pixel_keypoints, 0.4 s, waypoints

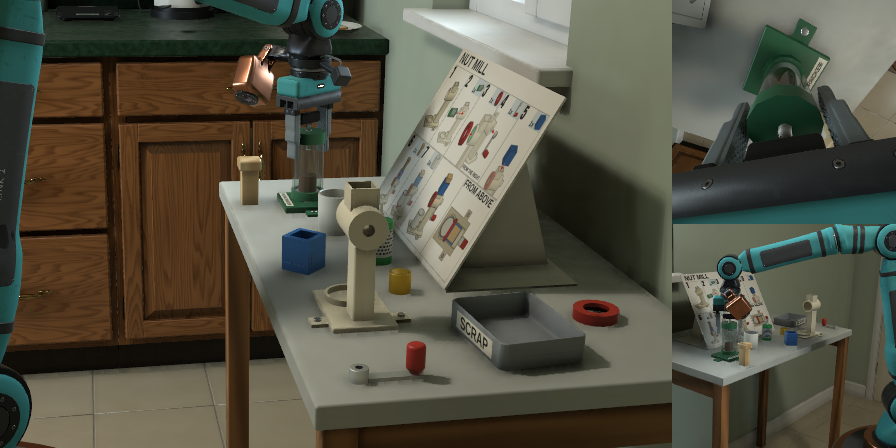R -46 -127 1860, -3 95 30, -63 21 -75, 63. Camera 541, 3 -95 -30

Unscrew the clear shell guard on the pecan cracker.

R473278499496387480447383519
